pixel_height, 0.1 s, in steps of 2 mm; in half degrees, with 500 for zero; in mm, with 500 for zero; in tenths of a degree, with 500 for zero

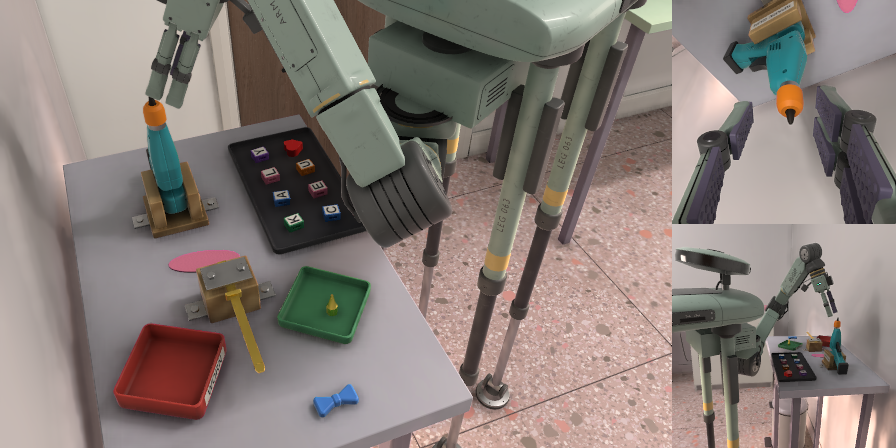R -203 443 732, -40 92 4, -11 -1 -99, 49. Base. Camera 1696, 0 69 72, 100 -1 0

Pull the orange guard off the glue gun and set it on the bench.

R168075628500507497500 B500500500
